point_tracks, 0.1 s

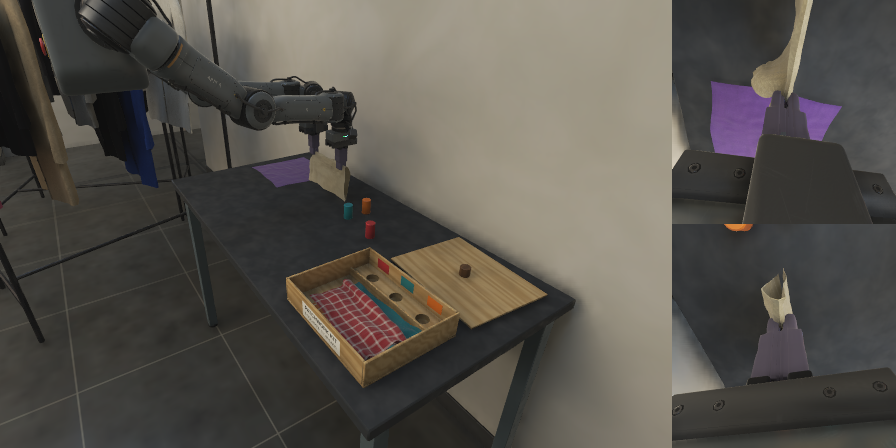R 17 -198 1384, 0 88 48, -84 26 -48, 2. L -81 -273 1518, 0 88 48, -83 26 -49, 2. Base. Camera 1402, 1 -88 -48
0: (340.3, 129.5, 1.326)
1: (342.7, 163.9, 1.389)
2: (337.3, 165.1, 1.379)
10: (312.3, 117.0, 1.460)
11: (310.5, 150.0, 1.512)
12: (315.5, 148.9, 1.523)
base: (0.000, 0.000, 0.000)

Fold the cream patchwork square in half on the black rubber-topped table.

0: (340.4, 129.4, 1.326)
1: (343.0, 163.7, 1.390)
2: (337.1, 165.1, 1.378)
10: (312.3, 116.9, 1.460)
11: (310.4, 149.9, 1.512)
12: (315.7, 148.8, 1.523)
